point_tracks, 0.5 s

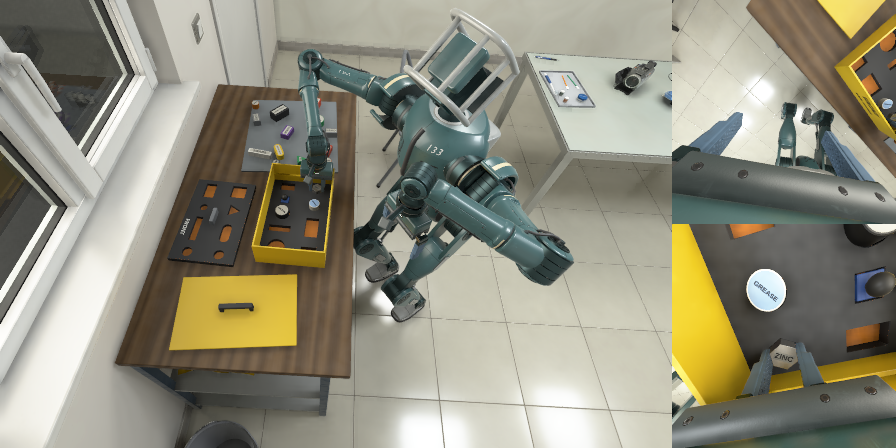R -71 -134 1399, -4 57 82, -100 -9 1, 33. L 161 31 945, -4 57 82, -49 -72 48, 110. Base. Camera 1107, 4 -57 -82
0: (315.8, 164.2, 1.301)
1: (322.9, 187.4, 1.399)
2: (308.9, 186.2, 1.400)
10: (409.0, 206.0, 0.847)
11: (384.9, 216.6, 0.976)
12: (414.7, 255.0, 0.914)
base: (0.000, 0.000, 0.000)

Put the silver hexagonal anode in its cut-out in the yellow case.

0: (315.8, 164.2, 1.300)
1: (324.9, 187.6, 1.398)
2: (306.8, 185.9, 1.399)
10: (409.1, 206.0, 0.847)
11: (384.9, 216.7, 0.976)
12: (414.7, 255.1, 0.914)
